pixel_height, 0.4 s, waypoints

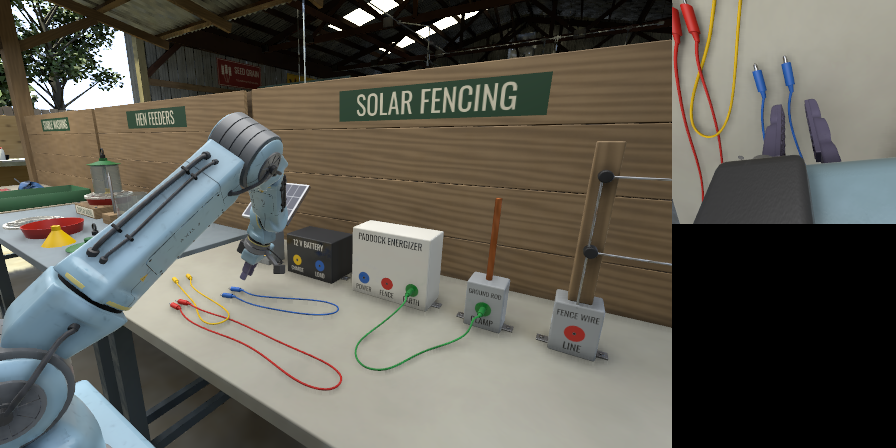R -252 366 857, -42 90 13, 30 1 95, 22. Base. Camera 427, 0 25 97, 100 0 0

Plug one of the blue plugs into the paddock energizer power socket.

R235285021500499500500 B500500500
